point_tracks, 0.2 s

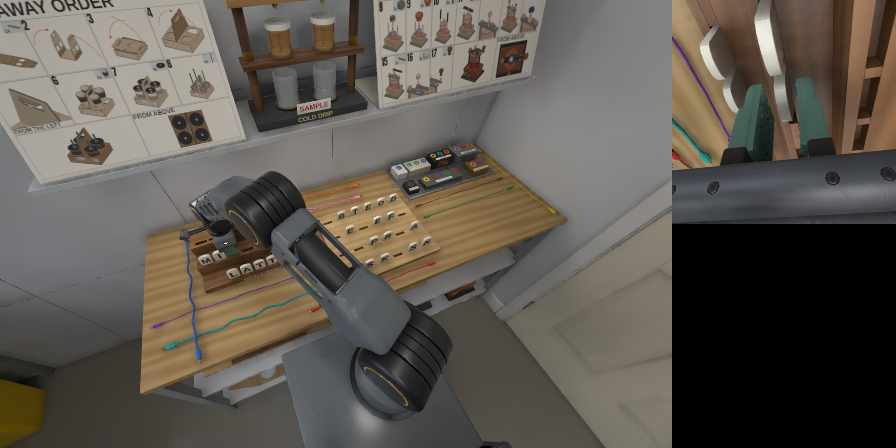R -326 72 833, 0 62 79, -40 -72 56, 21. Base. Camera 804, 0 -62 -79
0: (217.4, 222.3, 0.739)
1: (231.8, 251.2, 0.822)
2: (229.5, 241.0, 0.845)
base: (0.000, 0.000, 0.000)

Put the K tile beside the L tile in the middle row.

0: (220.2, 217.4, 0.723)
1: (234.6, 247.5, 0.805)
2: (232.2, 237.2, 0.829)
